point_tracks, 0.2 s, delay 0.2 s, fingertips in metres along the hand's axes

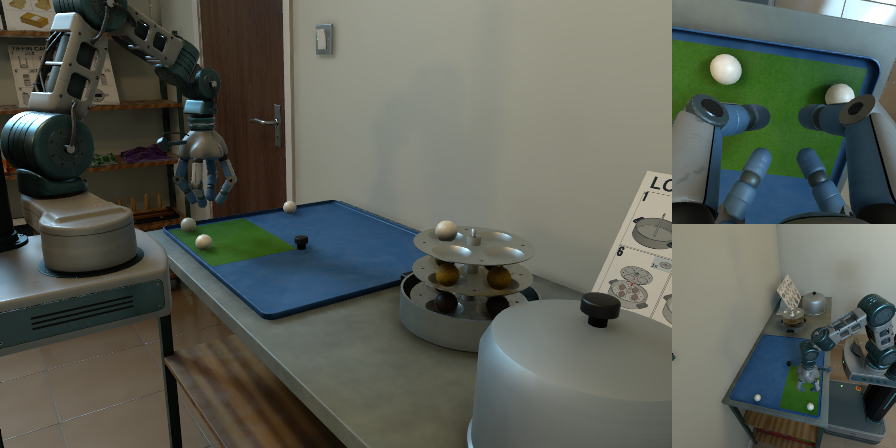R -307 -63 1296, -1 96 29, 6 -28 96, 44, tips 0 -31 157, 31 0 157, 0 32 158, -31 0 157. Base. Camera 1243, 1 -96 -29
0: (202.2, 145.6, 1.262)
1: (201.4, 199.5, 1.266)
2: (209.1, 193.1, 1.327)
3 thumb: (0.000, -0.031, 0.157)
4 index: (0.031, 0.000, 0.157)
5 middle: (0.000, 0.032, 0.158)
6 ring: (-0.031, 0.000, 0.157)
base: (0.000, 0.000, 0.000)

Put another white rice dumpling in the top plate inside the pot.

0: (183.9, 151.1, 1.307)
1: (183.5, 203.1, 1.312)
2: (191.5, 196.5, 1.373)
3 thumb: (0.000, -0.030, 0.157)
6 ring: (-0.030, 0.000, 0.157)
